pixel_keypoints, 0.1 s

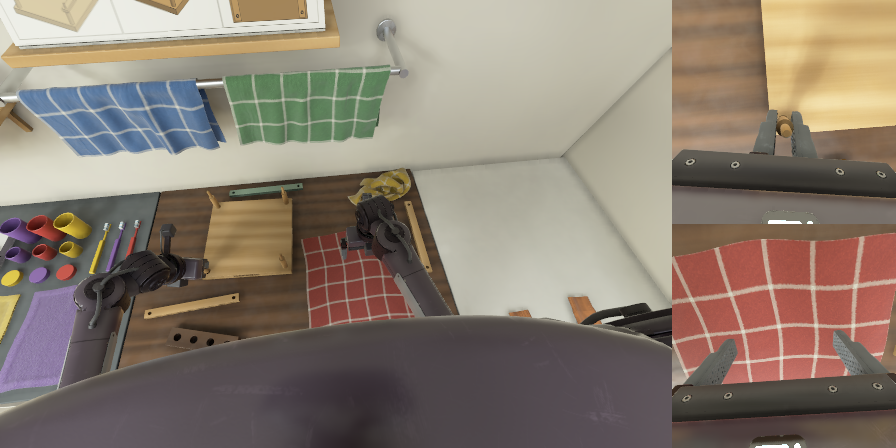R 83 80 777, 0 50 87, 99 -12 7, 110. L -372 112 751, 3 8 100, 100 7 -4, 15. Base. Head -8 60. Camera 1557, 0 -50 -87

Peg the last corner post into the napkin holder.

R533511500 L339564503369560503361558502 B500500500
